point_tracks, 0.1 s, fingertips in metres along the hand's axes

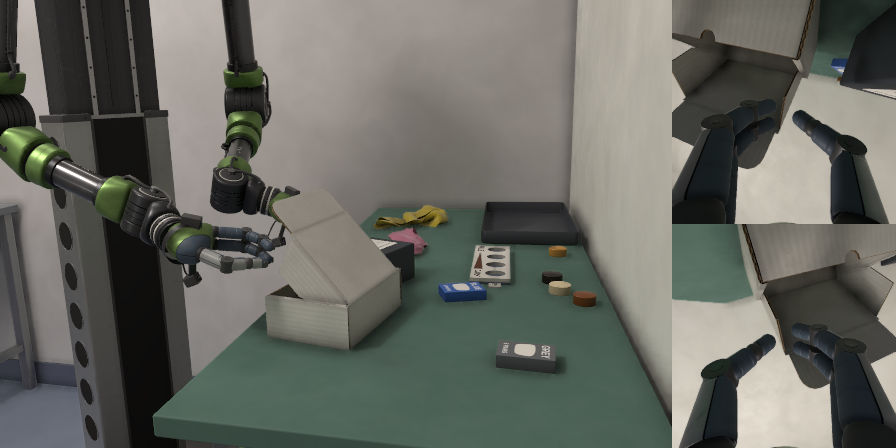R -118 52 950, 98 19 -9, 16 -38 91, 18, tips 0 -18 145, 12 17 146, -12 17 147. L -16 11 1135, 68 36 -64, 69 -2 73, 18, tips 0 18 145, 12 -17 146, -12 -17 147. Base. Camera 374, -4 -98 -20
0: (187.6, 240.7, 0.961)
1: (256.8, 260.9, 0.933)
2: (263.4, 250.6, 0.967)
3 thumb: (0.000, -0.018, 0.145)
4 index: (0.012, 0.017, 0.146)
5 middle: (-0.012, 0.017, 0.147)
10: (286.2, 206.7, 1.212)
11: (333.3, 228.4, 1.149)
12: (319.2, 228.9, 1.121)
13 thumb: (0.000, 0.018, 0.145)
14 index: (0.012, -0.017, 0.146)
15 middle: (-0.012, -0.017, 0.147)
base: (0.000, 0.000, 0.000)

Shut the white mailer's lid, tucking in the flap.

0: (181.1, 233.5, 0.974)
1: (248.4, 251.6, 0.942)
2: (256.0, 239.1, 0.974)
10: (287.9, 194.5, 1.216)
11: (335.1, 222.9, 1.167)
12: (322.7, 223.2, 1.137)
13 thumb: (0.000, 0.019, 0.146)
15 middle: (-0.012, -0.017, 0.146)
